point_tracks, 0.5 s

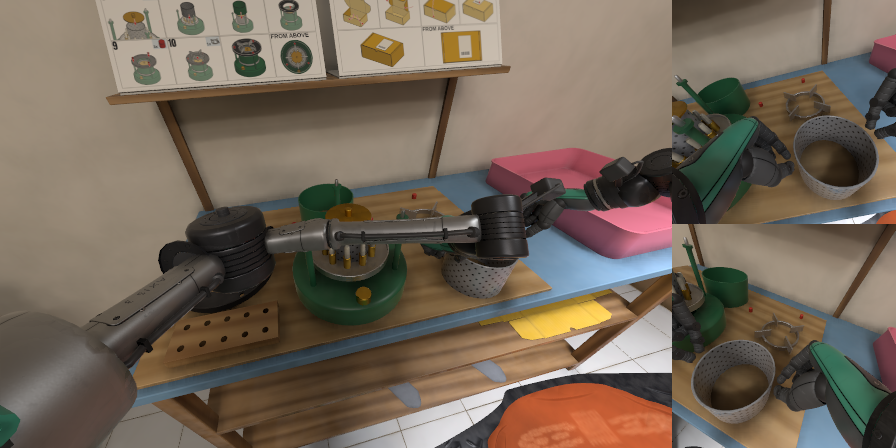R 391 22 521, -35 82 46, -31 -56 77, 0, tips 15 38 124, 17 55 126, 6 44 74, -10 40 66, -20 35 60. L 240 61 482, 41 62 66, 38 54 -75, 0, tips 15 -38 124, 16 -56 125, 6 -44 74, -10 -40 66, -19 -34 61. Base. Head 17 29. Camera 463, -4 -80 -60
0: (556.2, 184.3, 0.466)
1: (517.8, 236.0, 0.513)
2: (509.7, 230.6, 0.529)
3: (0.015, 0.038, 0.124)
4: (0.017, 0.055, 0.126)
5: (0.006, 0.044, 0.074)
6: (-0.010, 0.040, 0.066)
7: (-0.020, 0.035, 0.060)
10: (447.8, 214.9, 0.403)
11: (457.4, 256.3, 0.475)
12: (450.0, 250.0, 0.490)
13: (0.015, -0.038, 0.124)
14: (0.016, -0.056, 0.125)
15: (0.006, -0.044, 0.074)
16: (-0.010, -0.040, 0.066)
17: (-0.019, -0.034, 0.061)
base: (0.000, 0.000, 0.000)
head: (0.301, 0.500)

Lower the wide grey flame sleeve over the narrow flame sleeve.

0: (548.4, 192.1, 0.473)
1: (511.2, 242.3, 0.520)
2: (503.5, 236.8, 0.536)
7: (-0.019, 0.035, 0.060)
10: (450.4, 220.5, 0.414)
11: (460.0, 260.0, 0.486)
12: (452.6, 253.7, 0.501)
14: (0.017, -0.056, 0.126)
15: (0.006, -0.044, 0.075)
base: (0.000, 0.000, -0.001)
